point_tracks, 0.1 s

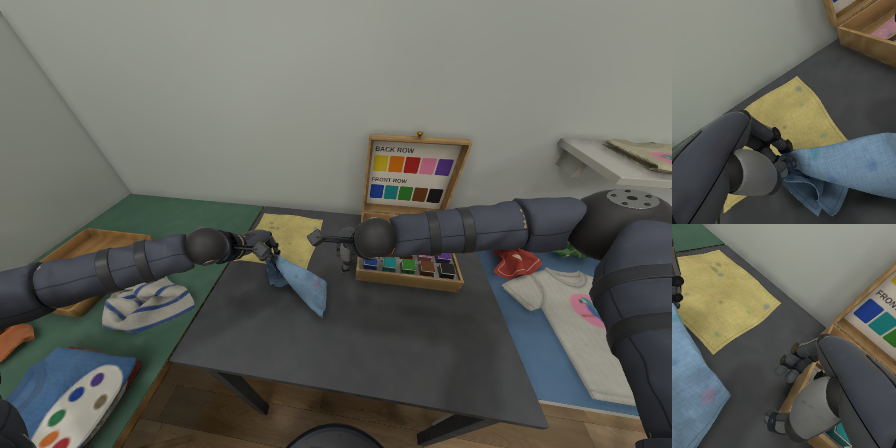R 19 96 597, -14 73 66, -7 -68 73, 39, tips 15 20 124, 24 74 125, 6 74 125, -10 40 66, -21 39 60. L -182 100 641, 18 68 71, -19 73 -65, 0, tips 21 -52 120, 25 -62 128, 5 -40 118, -10 -43 56, -22 -42 51. Base. Head 5 42. Camera 1371, 0 -74 -67
0: (350.7, 226.6, 0.517)
1: (343.2, 268.7, 0.575)
2: (341.2, 250.9, 0.619)
3: (0.015, 0.020, 0.124)
4: (0.024, 0.074, 0.125)
5: (0.006, 0.074, 0.125)
6: (-0.010, 0.040, 0.066)
7: (-0.021, 0.039, 0.060)
10: (252.3, 230.4, 0.556)
11: (269.5, 261.2, 0.634)
12: (272.1, 255.3, 0.647)
13: (0.021, -0.052, 0.120)
14: (0.025, -0.062, 0.128)
15: (0.005, -0.040, 0.118)
16: (-0.010, -0.043, 0.056)
17: (-0.022, -0.042, 0.051)
base: (0.000, 0.000, 0.000)
head: (0.088, 0.731)

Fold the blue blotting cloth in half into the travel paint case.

0: (350.8, 226.6, 0.517)
1: (343.3, 268.8, 0.575)
2: (341.3, 250.9, 0.619)
5: (0.006, 0.073, 0.125)
13: (0.020, -0.073, 0.107)
14: (0.019, -0.035, 0.116)
15: (0.005, -0.039, 0.117)
17: (-0.021, -0.041, 0.051)
head: (0.090, 0.732)
